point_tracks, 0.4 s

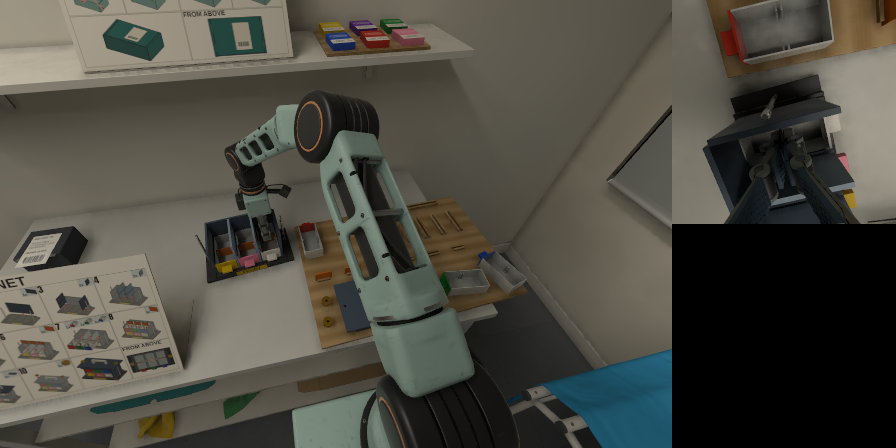R -213 30 879, 0 68 73, 33 69 -64, 2. Base. Head -12 47. Camera 740, 0 -68 -73
0: (257.3, 204.3, 0.791)
1: (264.6, 230.4, 0.886)
2: (265.8, 235.5, 0.872)
base: (0.000, 0.000, 0.000)
head: (-0.211, 0.824)

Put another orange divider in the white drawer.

0: (258.0, 206.9, 0.798)
1: (265.2, 232.7, 0.893)
2: (266.3, 237.4, 0.880)
